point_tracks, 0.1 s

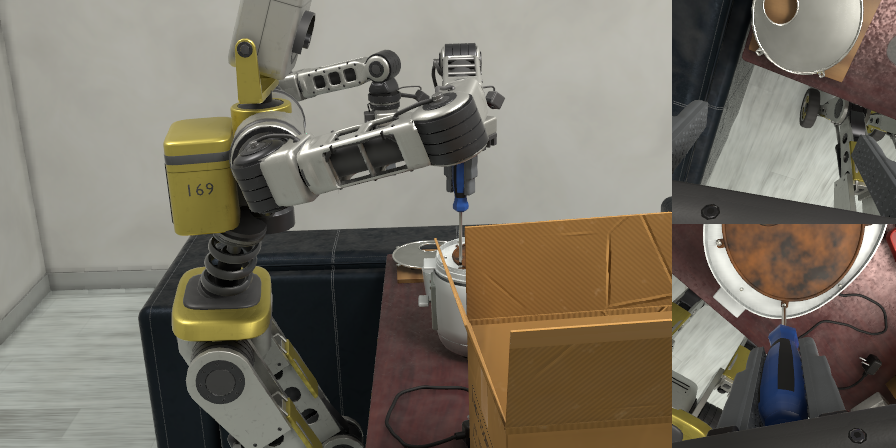R 210 -64 1634, 5 94 34, 80 17 -58, 24. L 112 -134 2094, 7 94 33, 6 33 -94, 110. Base. Camera 817, -7 -94 -33
0: (459.4, 115.2, 1.593)
1: (448.4, 182.9, 1.646)
2: (471.1, 186.7, 1.621)
10: (384.1, 106.7, 2.054)
11: (390.3, 169.5, 2.033)
12: (383.8, 153.4, 2.155)
base: (0.000, 0.000, 0.000)

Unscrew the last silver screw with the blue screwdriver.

0: (459.7, 117.7, 1.593)
1: (454.8, 186.2, 1.641)
2: (465.2, 187.9, 1.629)
10: (384.3, 106.7, 2.054)
11: (390.5, 169.5, 2.033)
12: (384.0, 153.3, 2.155)
